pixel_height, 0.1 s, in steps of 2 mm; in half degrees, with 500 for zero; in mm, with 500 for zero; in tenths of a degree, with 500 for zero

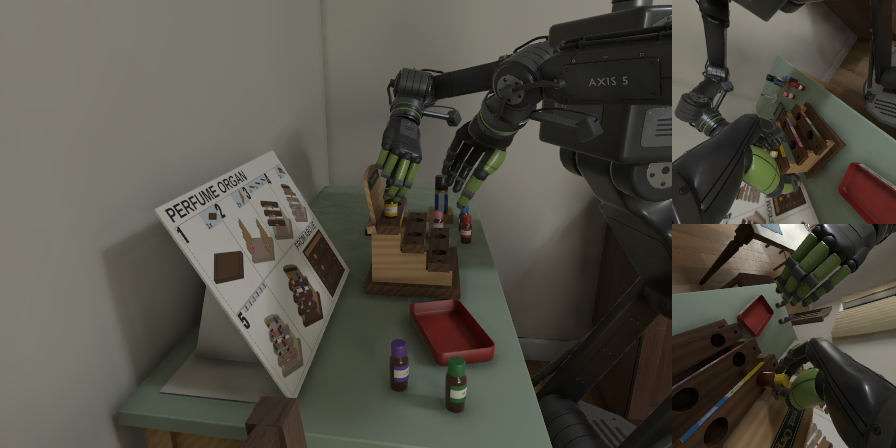R 96 218 838, -40 92 0, 9 4 -100, 14, tips 15 32 125, 24 62 126, 6 59 125, -10 42 59, -21 41 54. L 201 193 711, -40 90 15, -28 4 -96, 53, tips 15 -13 125, 21 -81 126, 4 -80 125, -12 -81 122, -27 -83 109. Base. Camera 1185, -1 31 95, 100 4 0

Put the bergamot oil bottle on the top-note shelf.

R390191484500500500486t500504499i500497499m500499499l500500500 L463193496500500500499t500500500i500500500m500500500l500500500 B500500500
